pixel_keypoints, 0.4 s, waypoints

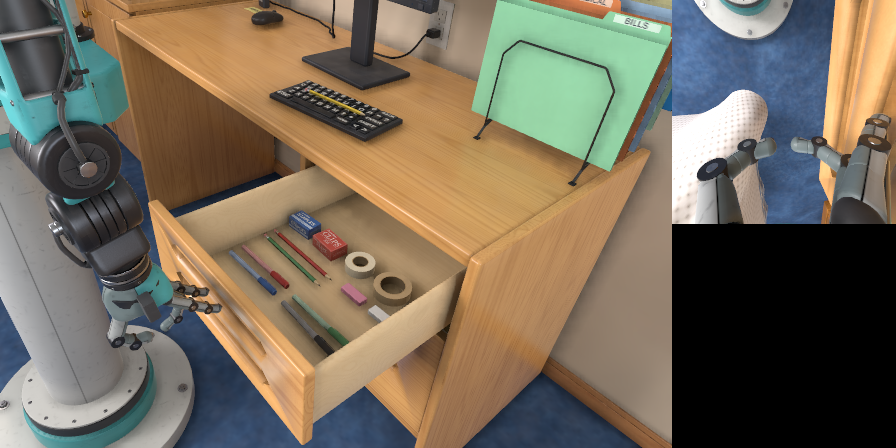R -245 152 678, 5 74 67, 76 -46 45, 13, tips 0 -15 108, 19 83 111, 0 13 109, -19 82 112. Camera 621, 6 -79 -61

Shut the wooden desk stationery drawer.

R326561540346651542363634537i500502498m500500500r500504496
